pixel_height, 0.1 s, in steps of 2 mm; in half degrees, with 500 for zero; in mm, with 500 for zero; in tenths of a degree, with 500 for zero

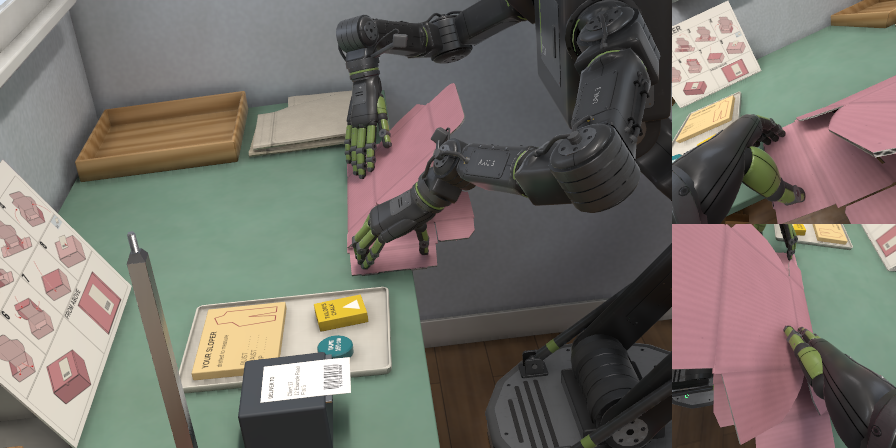R 14 754 1792, 44 88 16, -47 38 -80, 33, tips 54 104 75, 25 147 92, 3 156 98, -17 145 97, -40 123 85. L -11 798 1435, -6 95 30, 100 6 1, 83, tips 14 2 124, 21 -95 125, 4 -96 125, -12 -96 122, -28 -96 107. Base. Camera 1598, -6 46 89, 99 14 0

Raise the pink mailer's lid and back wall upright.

R397144418504497496496t501500500i502494507m501497504r500499500l500500500 L394253396500499501501t500500500i500499500m500499500r500500500l500499500 B500500500
